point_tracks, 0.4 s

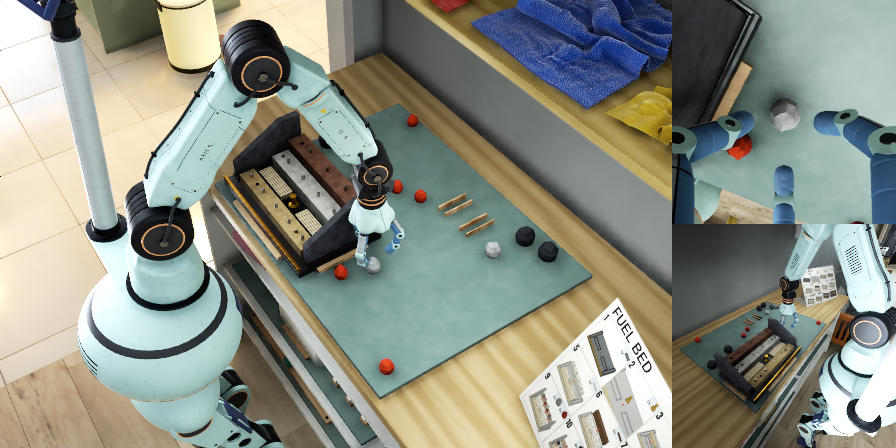R 78 55 1825, 4 69 72, 57 58 -59, 56, tips 0 -36 147, 31 18 146, -31 18 146. Base. Camera 1436, -5 -69 -72
0: (370.7, 209.3, 1.738)
1: (360.9, 237.8, 1.847)
2: (381.7, 258.9, 1.802)
3: (0.000, -0.036, 0.147)
4: (0.031, 0.018, 0.146)
5: (-0.031, 0.018, 0.146)
base: (0.000, 0.000, 0.000)

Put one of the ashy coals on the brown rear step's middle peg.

0: (370.6, 215.0, 1.752)
1: (361.1, 242.8, 1.861)
2: (381.9, 264.0, 1.816)
3: (0.000, -0.037, 0.146)
4: (0.032, 0.018, 0.146)
5: (-0.032, 0.018, 0.146)
